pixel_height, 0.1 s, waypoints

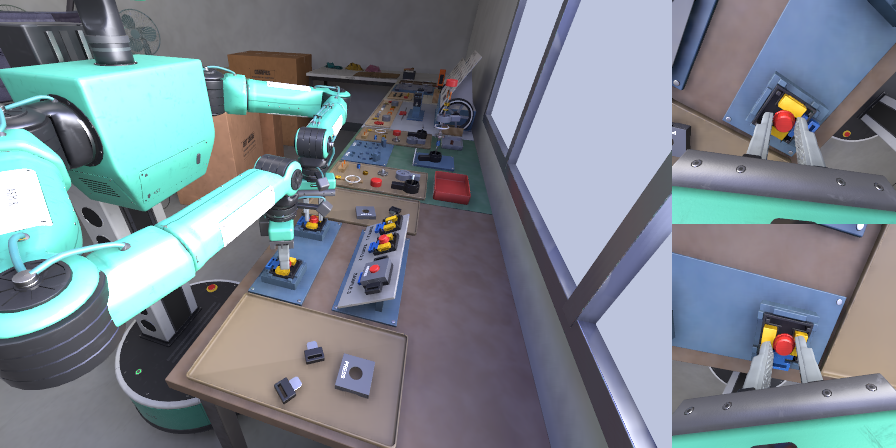R -104 458 517, -1 100 0, 12 0 -99, 27. L -49 459 700, 0 100 -1, -99 -1 -13, 26. Base. Camera 521, 2 57 82, 100 -3 0

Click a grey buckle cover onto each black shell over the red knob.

R284256069500501500500 L313214066500501500500 B500500500
